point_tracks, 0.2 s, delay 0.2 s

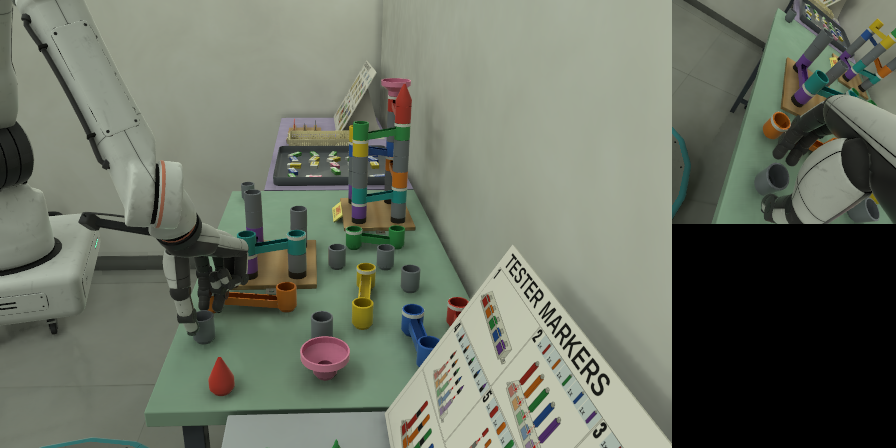R -226 147 943, 0 92 38, 22 -37 90, 50, tips 21 31 177, 34 101 179, 9 104 178, -14 57 94, -30 55 84. Base. Camera 556, 0 -92 -38
0: (193.9, 245.7, 0.897)
1: (191.1, 321.7, 0.911)
2: (209.5, 300.4, 0.974)
3: (0.021, 0.031, 0.177)
4: (0.034, 0.101, 0.179)
5: (0.009, 0.104, 0.178)
6: (-0.014, 0.057, 0.094)
7: (-0.030, 0.055, 0.084)
base: (0.000, 0.000, 0.000)

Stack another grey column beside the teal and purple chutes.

0: (194.5, 254.5, 0.903)
1: (194.2, 327.3, 0.924)
2: (208.2, 310.5, 0.973)
3: (0.021, 0.038, 0.177)
4: (0.034, 0.089, 0.179)
5: (0.009, 0.095, 0.178)
6: (-0.014, 0.057, 0.093)
